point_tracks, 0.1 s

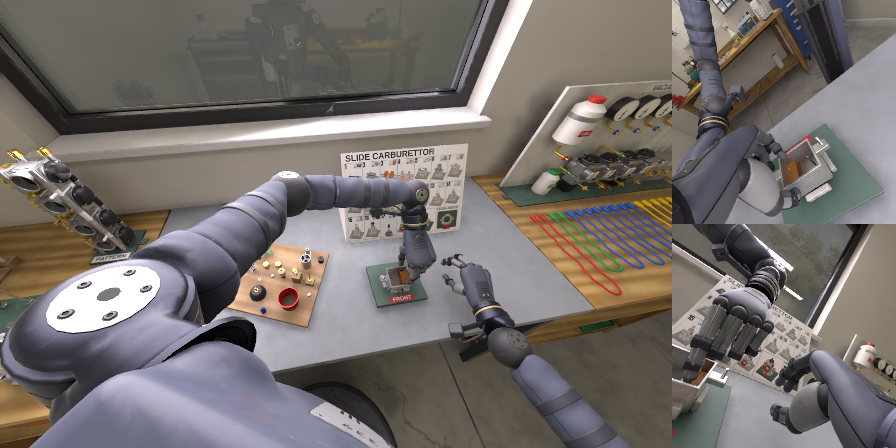R 315 132 635, -13 -6 99, 8 -100 -4, 23, tips 15 28 125, 24 66 125, 6 65 125, -10 40 66, -21 40 59. L 197 135 637, -1 68 74, -16 -73 67, 28, tips 15 -17 125, 15 -76 125, 6 -43 73, -10 -40 63, -22 -40 57. Base. Head 32 48. Camera 632, 0 -67 -74
0: (478.7, 283.0, 0.516)
1: (445.4, 276.8, 0.636)
2: (446.9, 262.0, 0.634)
3: (0.015, 0.028, 0.125)
4: (0.024, 0.066, 0.125)
5: (0.006, 0.065, 0.125)
6: (-0.010, 0.040, 0.066)
7: (-0.021, 0.040, 0.059)
10: (415.7, 244.9, 0.549)
11: (401.3, 263.3, 0.653)
12: (407.4, 277.9, 0.621)
13: (0.015, -0.017, 0.125)
14: (0.015, -0.076, 0.125)
15: (0.006, -0.043, 0.073)
16: (-0.010, -0.040, 0.063)
17: (-0.022, -0.040, 0.057)
base: (0.000, 0.000, 0.000)
head: (0.566, 0.838)

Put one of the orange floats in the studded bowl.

0: (478.7, 283.1, 0.516)
1: (445.4, 276.9, 0.636)
2: (446.9, 262.0, 0.634)
5: (0.006, 0.066, 0.125)
10: (416.3, 243.7, 0.545)
11: (401.6, 262.1, 0.650)
12: (408.0, 277.3, 0.617)
14: (0.015, -0.080, 0.126)
15: (0.006, -0.043, 0.074)
16: (-0.010, -0.040, 0.064)
17: (-0.022, -0.040, 0.058)
